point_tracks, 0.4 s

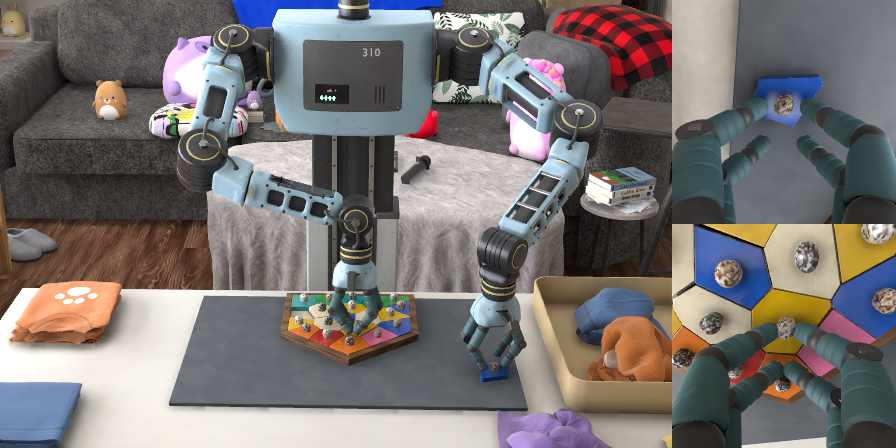R 37 194 1903, -1 95 32, 98 7 -18, 10, tips 18 -12 131, 19 15 131, -19 7 129, -19 -8 129. L 283 242 1805, -2 89 45, -98 7 -19, 25, tips 19 20 131, 19 -20 131, -19 -20 131, -19 19 131. Base. Camera 1755, 0 -92 -39
0: (354.9, 265.4, 1.865)
1: (346.4, 323.1, 1.906)
2: (361.9, 324.4, 1.900)
3: (0.018, -0.012, 0.131)
4: (0.019, 0.015, 0.131)
5: (-0.019, 0.007, 0.129)
6: (-0.019, -0.008, 0.129)
10: (496.2, 299.1, 1.751)
11: (478.5, 356.9, 1.801)
12: (501.8, 354.4, 1.809)
13: (0.019, 0.020, 0.131)
14: (0.019, -0.020, 0.131)
15: (-0.019, -0.020, 0.131)
16: (-0.019, 0.019, 0.131)
base: (0.000, 0.000, 0.000)

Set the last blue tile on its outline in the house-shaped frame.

0: (354.8, 265.9, 1.865)
1: (349.0, 323.8, 1.905)
2: (359.3, 324.7, 1.901)
3: (0.018, -0.011, 0.131)
4: (0.019, 0.013, 0.130)
5: (-0.019, 0.006, 0.129)
6: (-0.019, -0.007, 0.129)
10: (496.1, 300.3, 1.752)
11: (480.7, 357.7, 1.803)
12: (499.3, 355.7, 1.809)
13: (0.019, 0.015, 0.131)
14: (0.019, -0.016, 0.131)
15: (-0.019, -0.016, 0.131)
16: (-0.019, 0.014, 0.131)
